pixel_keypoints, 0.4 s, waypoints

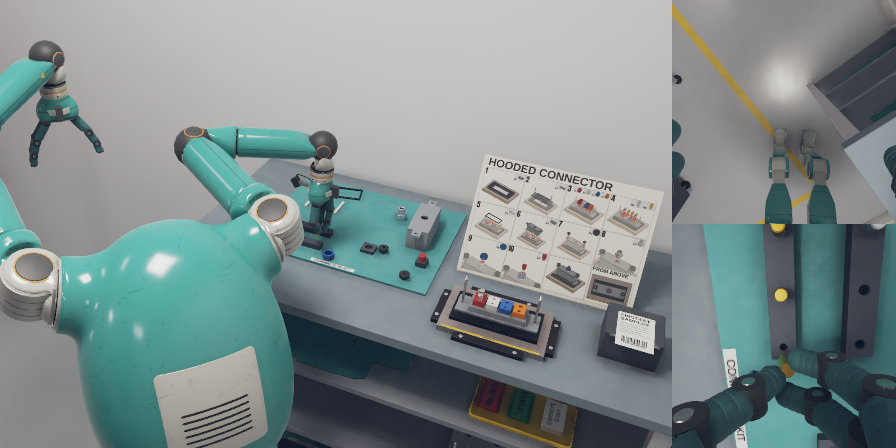R -41 9 1734, -4 84 55, 39 -49 78, 0, tips 0 -8 145, 12 11 147, -12 1 144. L -640 -168 1598, -4 84 55, 89 -22 40, 126, tips 0 75 145, 12 -74 147, -12 -74 147. Base. Camera 1031, 4 -84 -55

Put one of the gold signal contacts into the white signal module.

R494402468t500510495i500485493m500497499 L222323500
